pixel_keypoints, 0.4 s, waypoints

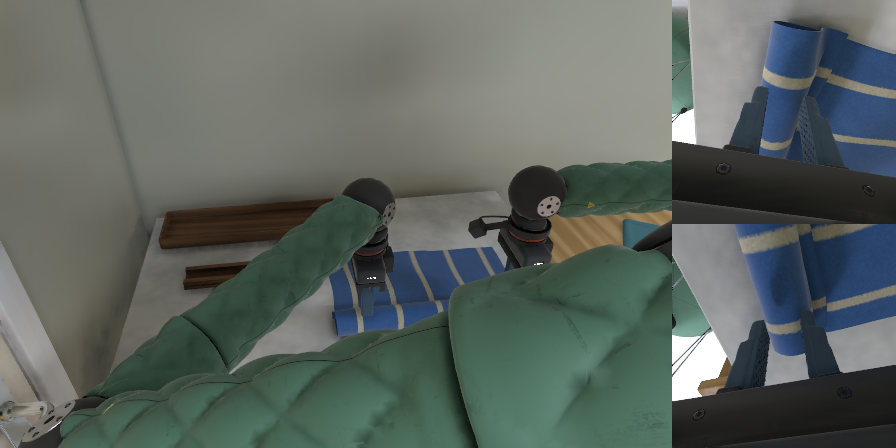R 328 120 939, 2 82 57, -10 -57 82, 28. L 53 141 919, 2 82 58, -11 -57 81, 28. Base. Camera 714, -2 -82 -57

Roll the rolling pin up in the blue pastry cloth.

R706542453697637457686607458 L533565451530629456534660454 B500500500
